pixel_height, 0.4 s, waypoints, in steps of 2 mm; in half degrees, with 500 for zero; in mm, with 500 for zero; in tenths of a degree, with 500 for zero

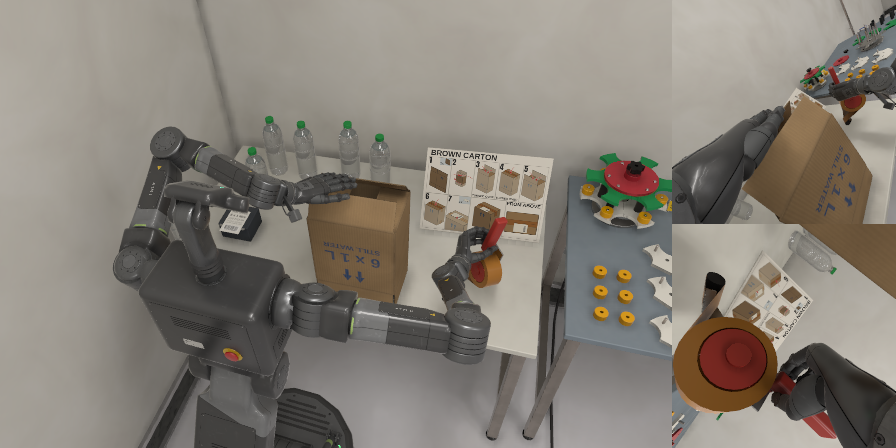R 358 1213 1028, 94 13 33, -34 8 94, 16, tips 16 32 124, 22 64 125, 5 62 125, -12 59 122, -28 59 109. L -100 1032 1023, 25 95 17, -79 31 -53, 30, tips 55 -104 74, 27 -144 97, 5 -153 102, -18 -145 98, -40 -123 85. Base. Camera 2228, -5 73 68, 100 7 0

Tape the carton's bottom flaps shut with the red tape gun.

R484218553505475496485t495531486i498482494m500492497r500496498l500500500 L326209598500500500499t500500500i500499499m500501501r500501500 B500500500
